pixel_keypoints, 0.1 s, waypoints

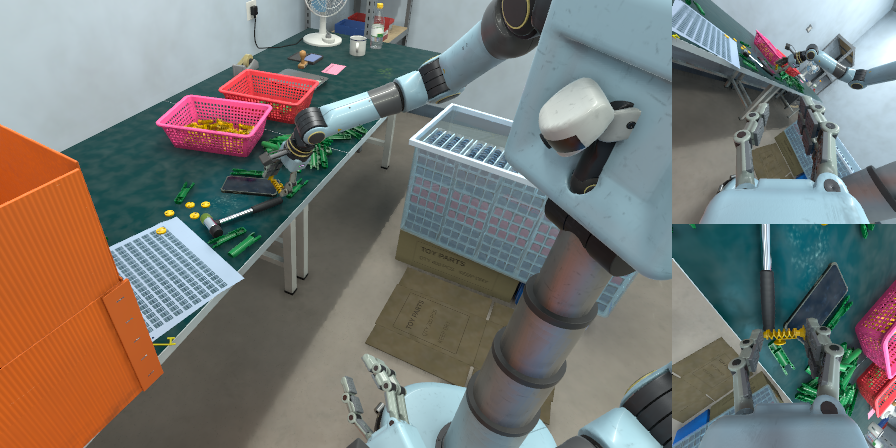R -160 -110 1179, -45 51 73, -56 -80 22, 55. L 37 224 652, -34 -61 72, 73 -65 -21, 40. Camera 744, 5 -77 -64

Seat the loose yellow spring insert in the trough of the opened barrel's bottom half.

R458391517451449513445421526 L558838500539704501509738501
